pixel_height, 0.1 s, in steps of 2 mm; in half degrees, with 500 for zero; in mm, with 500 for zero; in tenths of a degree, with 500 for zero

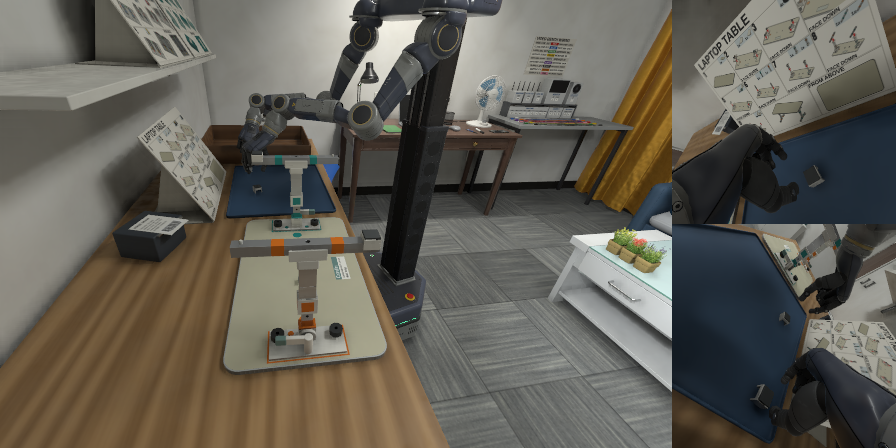R -349 439 1255, -30 95 -6, 19 0 -98, 21, tips 15 22 124, 15 72 125, 7 43 74, -10 40 66, -21 39 59. L -265 401 1041, 1 100 -1, 85 -1 53, 22, tips 15 -21 124, 15 -72 125, 6 -44 74, -10 -40 66, -22 -39 59. Base. Camera 1298, 3 51 86, 100 -5 0

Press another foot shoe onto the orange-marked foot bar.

R247158430500500500501t500500500i500500500m500500500r500500500l500500500 L255176432500502502499t500500500i500500500m500500500r500500500l500500500 B500500500
